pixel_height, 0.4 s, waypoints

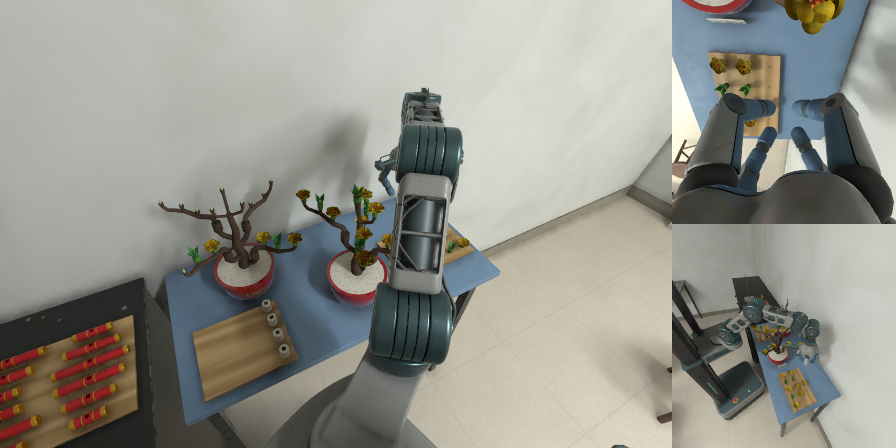R 191 594 752, 0 100 7, 24 -6 97, 37, tips 0 -28 158, 28 0 157, 0 28 157, -28 0 158. Base. Head -45 44. Camera 790, 0 69 72, 100 0 0

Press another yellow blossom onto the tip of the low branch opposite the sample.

R416220076492506500502t500499500i500500500m500501500r499500500 B500500500
